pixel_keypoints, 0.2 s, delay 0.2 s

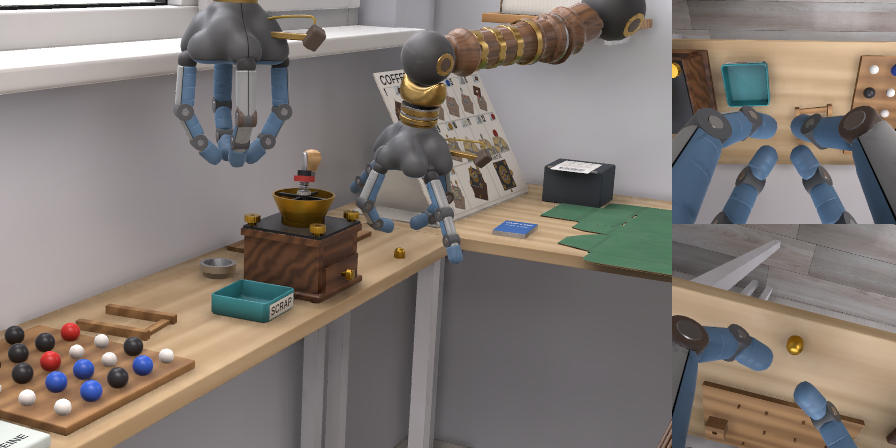R 105 8 1799, -12 92 38, -86 9 -50, 34, tips 0 -27 163, 146 0 157, 0 27 163, -146 0 158. L -128 -92 1381, -4 97 22, 32 22 -92, 25, tips 0 22 179, 22 0 179, 0 -22 179, -22 0 179. Camera 461, 4 -97 -23

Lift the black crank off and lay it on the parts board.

R568384508579492499548497497t500500500i499500501m500500500r500500500 L398242500t500500500i500500500m500500500r499500500
